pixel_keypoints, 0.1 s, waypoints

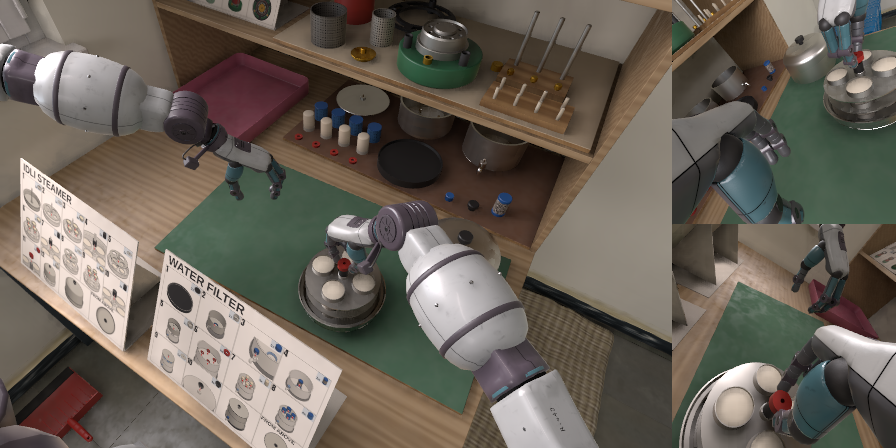R 20 85 916, -4 63 77, -68 -58 44, 11, tips 18 36 153, 27 79 155, 9 56 86. L -200 -81 1012, -4 63 78, -98 14 -16, 63, tips 21 -16 153, 34 -100 155, 9 -100 155. Base. Camera 926, 3 -63 -77

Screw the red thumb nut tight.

R510505500514562497502547501t504494500i497506500m500500499 L414397499401454499438448500t500500500i500500500m500501500 B500500500
